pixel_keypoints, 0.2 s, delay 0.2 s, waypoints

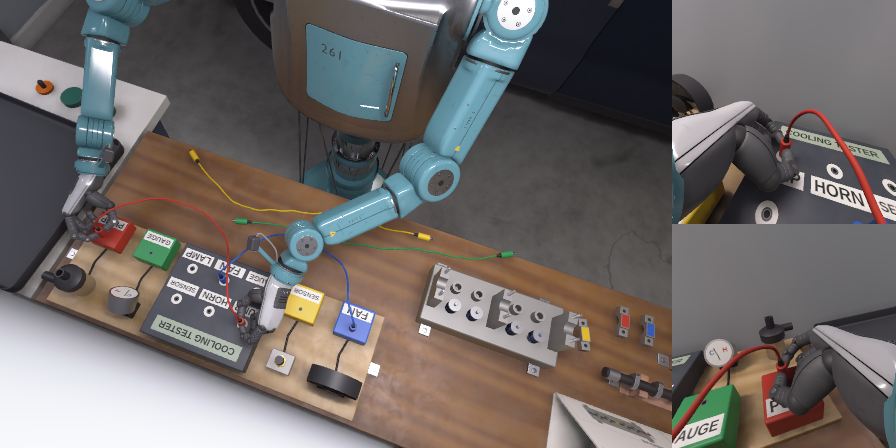R -507 27 915, 42 84 36, -80 52 -30, 3, tips 18 34 106, 22 58 107, 6 45 63. L -196 203 849, -76 43 49, -22 -88 42, 4, tips 18 -33 106, 18 -59 108, 6 -45 63. Base. Camera 927, 4 -40 -92

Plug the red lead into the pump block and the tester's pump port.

R237448510274516509267522511t501517491i501483490m500500500 L444619505402642504404654507t501483491i504518488m500501500 B500500500
